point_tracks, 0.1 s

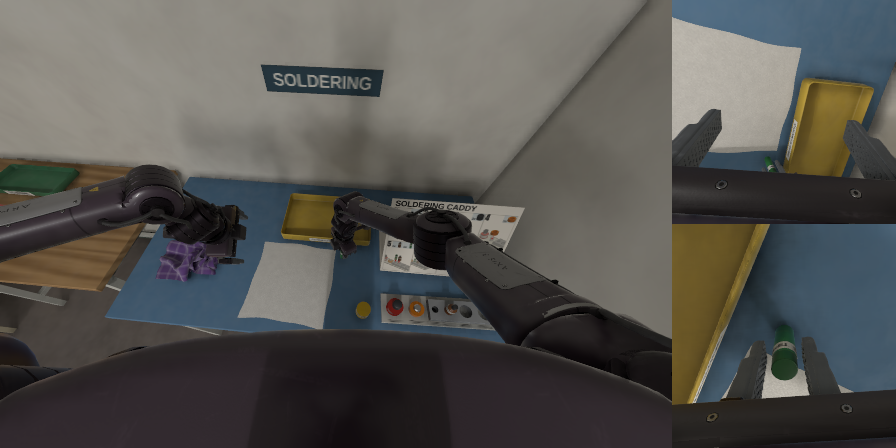R 26 108 873, 0 54 84, 45 75 -48, 31. L -258 40 608, 0 22 98, 0 -98 22, 110. Base. Head 0 57. Camera 841, 0 -54 -84
0: (342.8, 235.8, 0.772)
1: (338.8, 245.6, 0.885)
2: (344.9, 256.2, 0.861)
10: (217.3, 229.3, 0.491)
11: (242.0, 214.5, 0.622)
12: (237.7, 261.9, 0.594)
base: (0.000, 0.000, 0.000)
head: (0.001, 1.000)

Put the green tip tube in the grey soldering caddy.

0: (343.0, 235.9, 0.772)
1: (340.8, 248.8, 0.878)
2: (343.2, 253.0, 0.868)
10: (217.4, 229.3, 0.491)
11: (242.1, 214.5, 0.622)
12: (237.7, 262.0, 0.594)
